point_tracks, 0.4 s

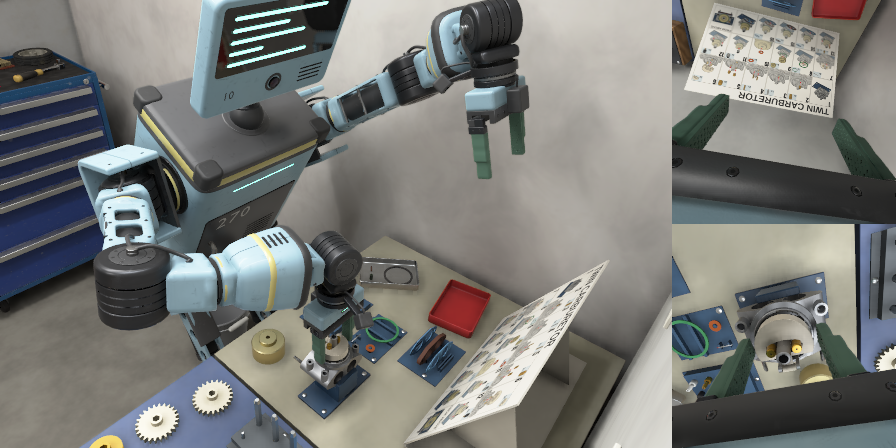R -4 228 926, -1 83 56, -67 41 -62, 66. L 271 -107 801, 21 91 37, 67 -41 62, 110. Base. Camera 833, 3 -82 -57
0: (333.6, 296.4, 0.859)
1: (347.8, 331.4, 0.952)
2: (317.0, 356.9, 0.899)
10: (494.5, 83.4, 0.757)
11: (518.2, 145.3, 0.842)
12: (481.8, 171.1, 0.761)
base: (0.000, 0.000, 0.000)

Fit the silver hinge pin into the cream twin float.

0: (334.3, 283.7, 0.844)
1: (348.2, 320.1, 0.938)
2: (318.0, 346.1, 0.883)
10: (494.4, 83.3, 0.757)
11: (518.2, 145.3, 0.842)
12: (481.7, 171.0, 0.761)
